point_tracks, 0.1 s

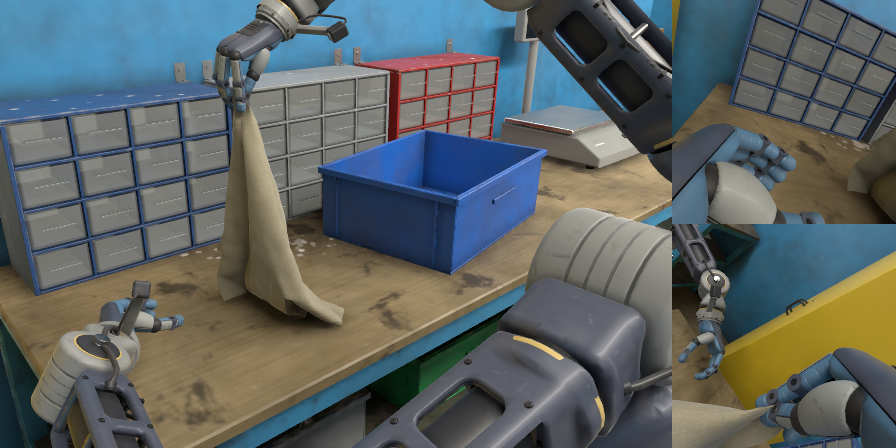R -138 -171 839, -22 91 34, -69 10 -71, 0, tips 14 39 105, 23 40 105, 4 40 106, -11 38 102. L -233 121 795, 53 2 85, 83 21 -52, 39, tips 12 -13 105, 18 -65 105, 3 -65 106, -11 -66 102. Camera 1393, 0 -93 -38
0: (251.9, 13.4, 0.797)
1: (242.9, 101.8, 0.846)
2: (231.4, 101.2, 0.832)
3: (0.014, 0.039, 0.105)
4: (0.023, 0.040, 0.105)
5: (0.004, 0.040, 0.106)
6: (-0.011, 0.038, 0.102)
10: (79.8, 324.7, 0.693)
11: (175.5, 320.1, 0.779)
12: (145.7, 307.1, 0.810)
13: (0.012, -0.013, 0.105)
14: (0.018, -0.065, 0.105)
15: (0.003, -0.065, 0.106)
16: (-0.011, -0.066, 0.102)

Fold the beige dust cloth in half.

0: (251.9, 13.3, 0.797)
1: (242.9, 101.8, 0.846)
2: (231.4, 101.1, 0.831)
3: (0.015, 0.059, 0.096)
4: (0.016, 0.029, 0.100)
5: (0.004, 0.032, 0.102)
6: (-0.011, 0.039, 0.102)
10: (79.8, 324.7, 0.693)
11: (175.5, 320.1, 0.779)
12: (145.6, 307.1, 0.810)
15: (0.003, -0.066, 0.105)
